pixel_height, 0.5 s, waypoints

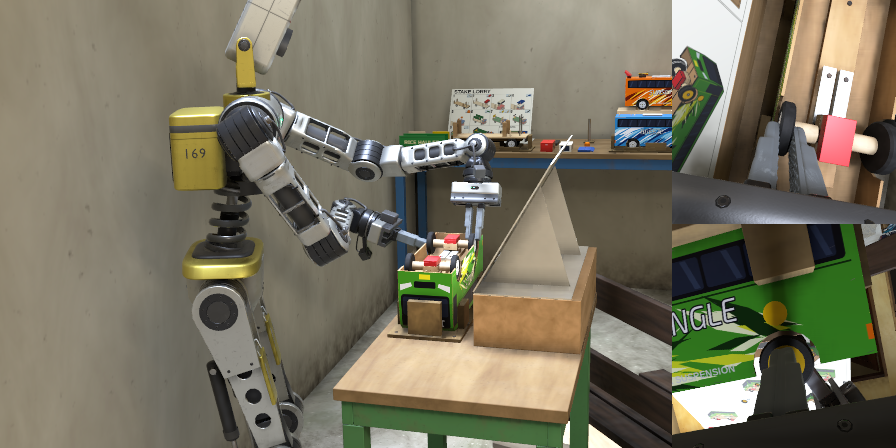R 183 534 2135, 90 30 -32, 33 0 94, 0. L 298 511 2105, -14 91 -38, -94 0 33, 11. Base. Camera 665, -1 22 98, 100 4 0

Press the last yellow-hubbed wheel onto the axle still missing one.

R420243131500500500501 L473233156500500500489 B500500500
